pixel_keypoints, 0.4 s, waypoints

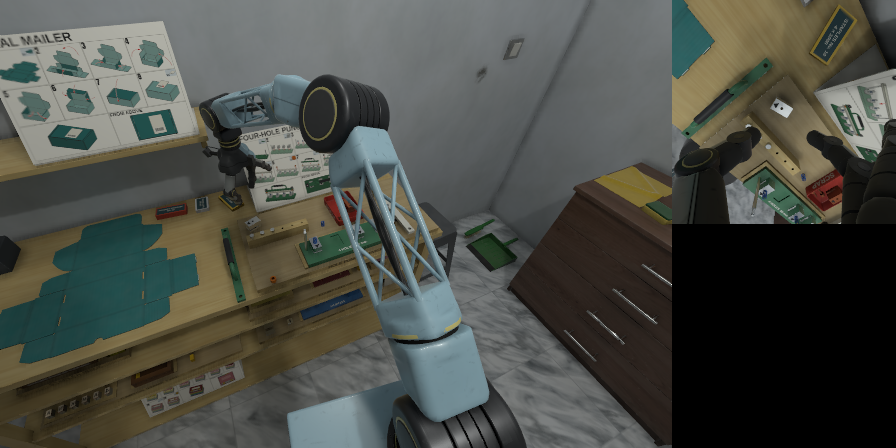R -306 -111 1013, 1 67 74, 30 -70 64, 62, tips 0 -43 176, 30 125 157, 0 41 178, -30 124 157. Camera 1636, 0 -70 -71

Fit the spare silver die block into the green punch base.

R399405501397460502418439498t500500500i500500500m500500500r500500501
